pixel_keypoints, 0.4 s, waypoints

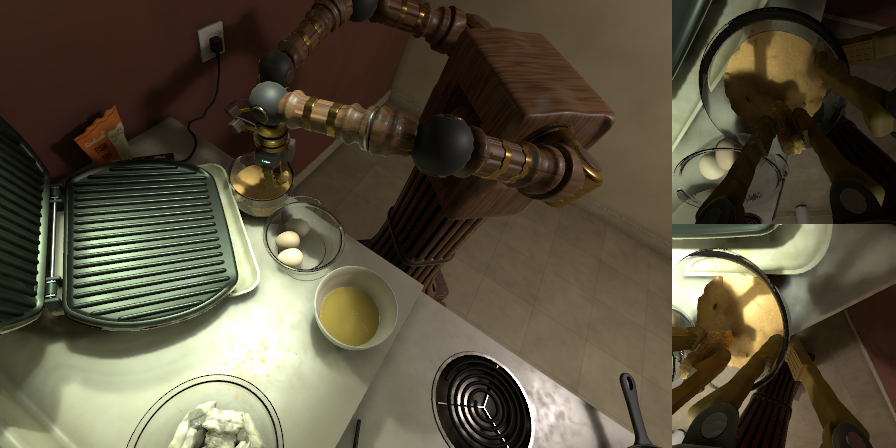R -183 -164 827, -28 74 61, -24 -67 70, 4. L -142 -107 772, -13 49 86, 18 -84 51, 23. Camera 1595, 18 -54 -82

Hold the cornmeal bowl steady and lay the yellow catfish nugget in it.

R433329500424401503424396497 L438396545442438536438456542
